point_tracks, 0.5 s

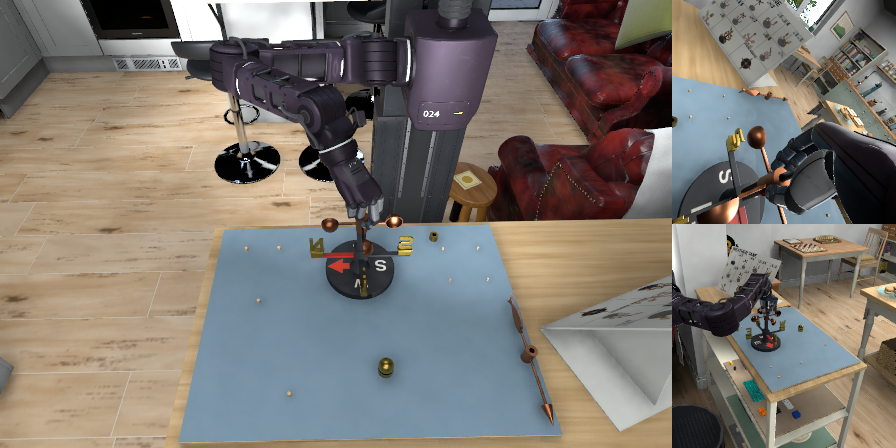R 49 -13 746, 1 68 74, 64 56 -53, 14, tips 12 23 104, 20 49 106, 5 51 105, -9 36 47, -18 35 42. Base. Camera 721, -1 -67 -74
0: (365.8, 162.9, 0.657)
1: (356.4, 210.5, 0.755)
2: (369.4, 221.2, 0.737)
3: (0.012, 0.023, 0.104)
4: (0.020, 0.049, 0.106)
5: (0.005, 0.051, 0.105)
6: (-0.009, 0.036, 0.047)
7: (-0.018, 0.035, 0.042)
base: (0.000, 0.000, 0.000)

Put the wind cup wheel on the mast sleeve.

0: (366.9, 143.1, 0.629)
1: (352.7, 191.4, 0.733)
2: (375.4, 209.8, 0.702)
3: (0.012, 0.015, 0.104)
4: (0.020, 0.064, 0.106)
5: (0.005, 0.065, 0.106)
6: (-0.009, 0.035, 0.050)
7: (-0.018, 0.034, 0.045)
